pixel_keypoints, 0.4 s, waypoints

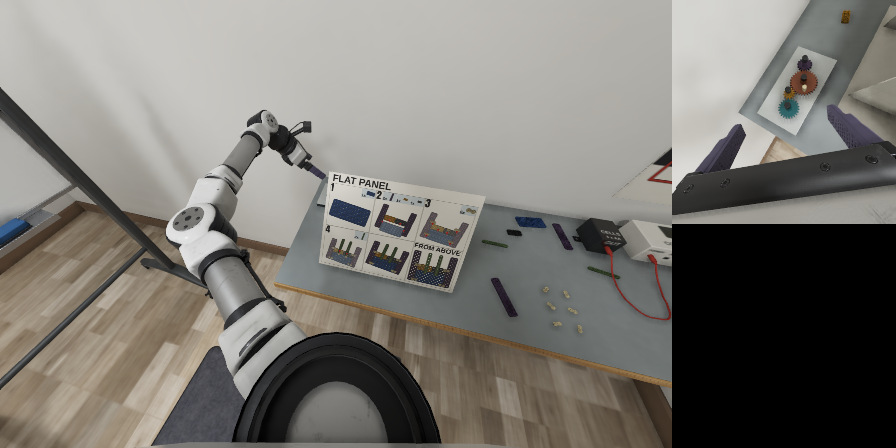R -74 -202 819, 56 29 78, 44 69 -58, 110. Base. Camera 684, 0 -65 -76

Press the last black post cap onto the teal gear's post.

done
